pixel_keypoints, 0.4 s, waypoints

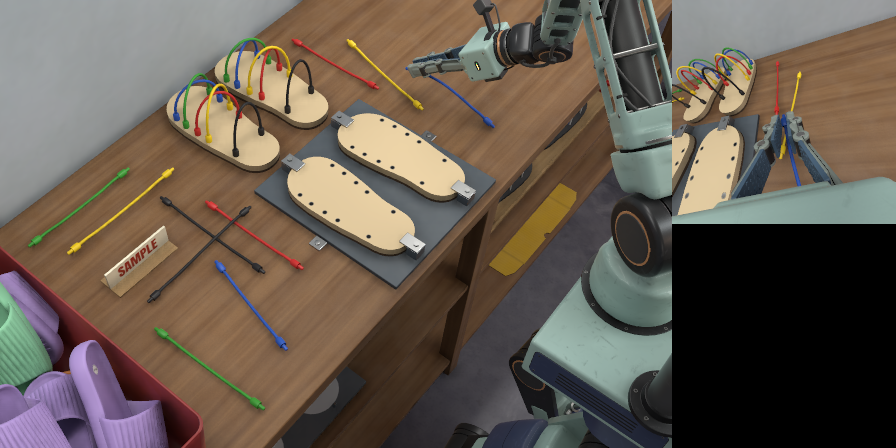R 162 -299 1609, -72 4 69, 52 -63 57, 10. Base. Camera 1191, 0 -60 -80

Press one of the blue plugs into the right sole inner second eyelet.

R619206470582273478583263475 B500500500
